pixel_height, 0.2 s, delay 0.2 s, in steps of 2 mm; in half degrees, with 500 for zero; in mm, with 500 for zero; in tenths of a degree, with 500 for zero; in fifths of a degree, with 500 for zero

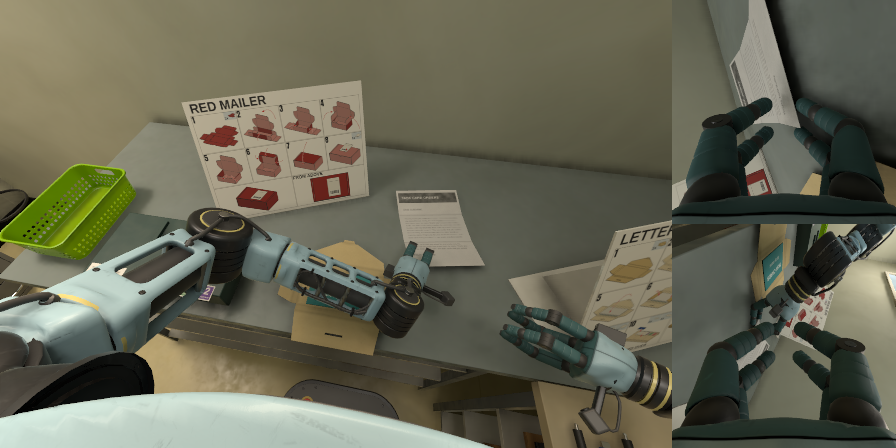R 295 454 123, -76 29 58, -35 -94 0, 20, tips 18 -18 131, 19 18 131, -19 18 131, -19 -18 131. L 187 567 300, 39 57 72, -27 82 -50, 24, tips 19 20 131, 19 -20 131, -19 -20 131, -19 20 131. Base. Head 10 54. Camera 1395, 0 81 58, 100 0 0

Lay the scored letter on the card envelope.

R515323471500500500501i500500500m500501500r500500500 L413254416489508481501t500500500i500500500m500499500r500500500 B500500500
